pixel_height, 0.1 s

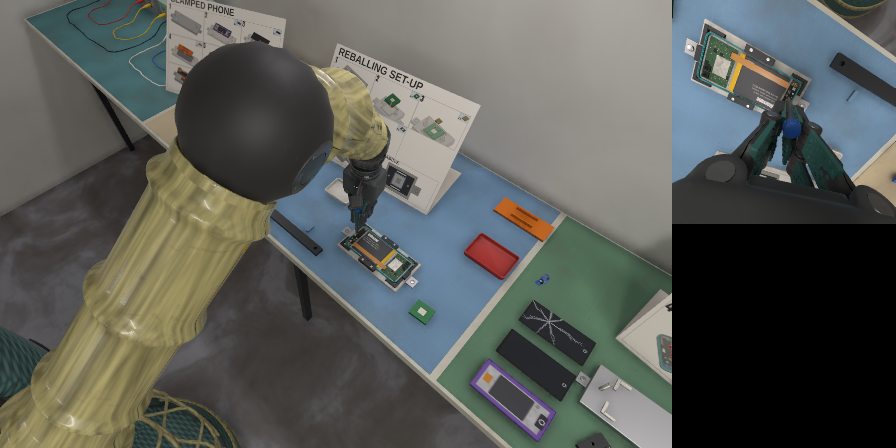R 56 757 575, 0 100 0, -84 0 55, 8. Base. Camera 856, -1 81 58, 100 1 0

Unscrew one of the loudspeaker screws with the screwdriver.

R363214101500538500498 B500500500
